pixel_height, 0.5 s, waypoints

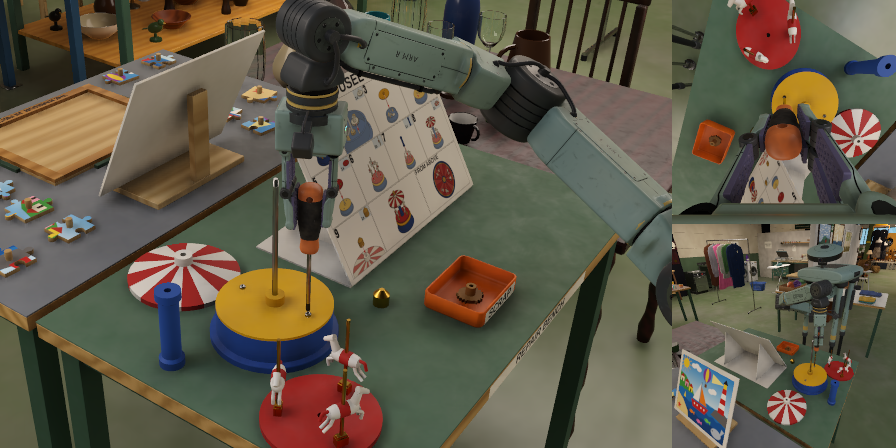R -9 607 1019, 1 100 -4, -99 2 13, 31. Base. Camera 835, 2 52 85, 100 -4 0

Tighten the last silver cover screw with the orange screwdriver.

R311210228500371500491 B500500500
